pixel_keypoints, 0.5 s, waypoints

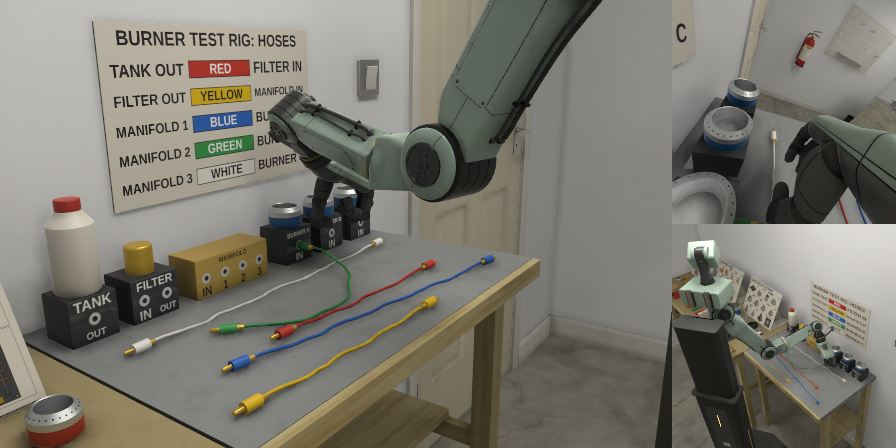R 9 6 1221, -7 92 38, 87 -13 48, 20, tips 21 28 129, 23 82 130, 8 52 85, -14 50 74. Base. Camera 383, -2 -97 -25

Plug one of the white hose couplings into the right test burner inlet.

R540405551528487560549487544t500499500i500502500m500501503r500499505 B500500500
